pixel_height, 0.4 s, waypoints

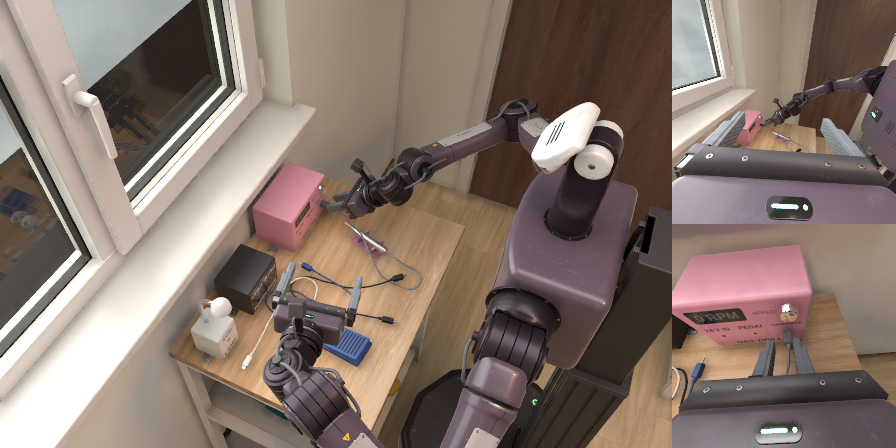R -9 1233 1097, -69 63 35, 44 0 90, 25. L -26 909 635, 24 11 97, 97 2 -24, 110. Base. Camera 1309, 0 77 64, 100 1 0

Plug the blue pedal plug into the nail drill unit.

R343229092502506504509 L323277400500500500500 B500500500
